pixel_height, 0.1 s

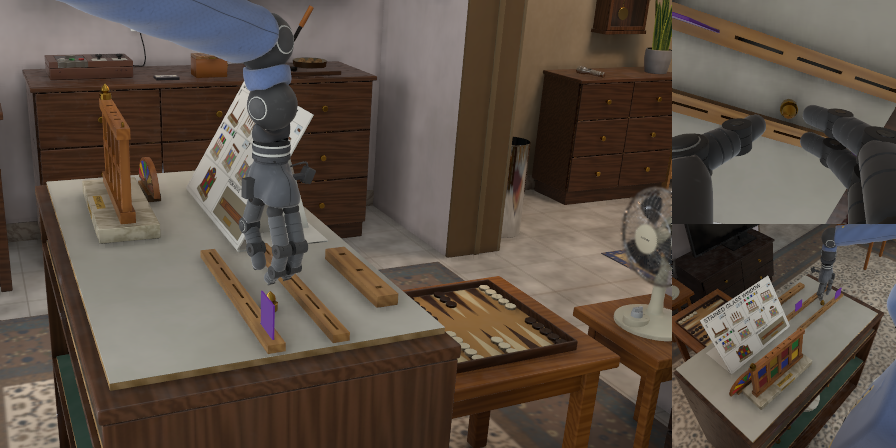R -89 518 1241, -1 100 1, 60 1 -80, 36, tips 0 -30 177, 15 28 178, -15 29 178. Base. Camera 610, 1 34 94, 100 -4 0

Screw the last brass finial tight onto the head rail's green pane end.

R269271079500498499499t500500500i500500500m500500500
